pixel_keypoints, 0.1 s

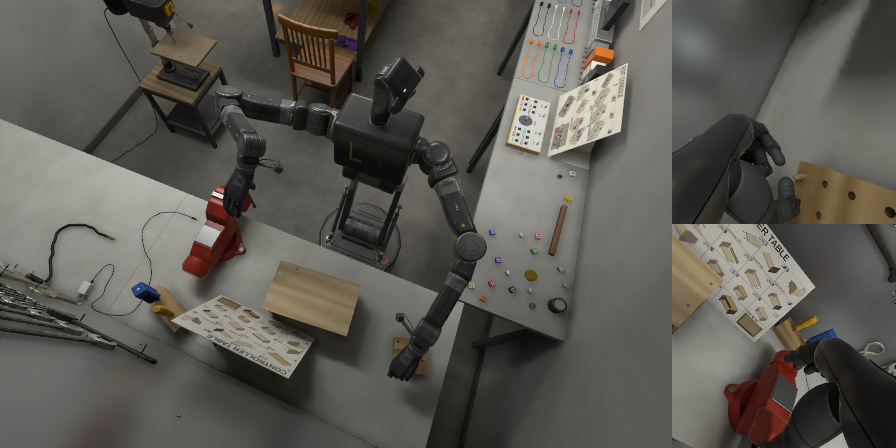R -315 -80 1184, -15 34 93, -40 84 -37, 96, tips 15 -12 123, 21 105 124, 4 106 125, -13 107 121, -28 104 102. L 227 518 1219, 12 62 77, 75 -56 34, 5, tips 17 -32 106, 18 -61 108, 6 -43 74, -10 -40 66, -21 -39 59. Base. Camera 1380, -1 -41 -91

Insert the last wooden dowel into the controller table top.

R405441500416446498401483502t500500500i500500500m500500500r500500500l500501500 L563698500566709502559720499t500500500i500500500m500500500r500500500l500500500
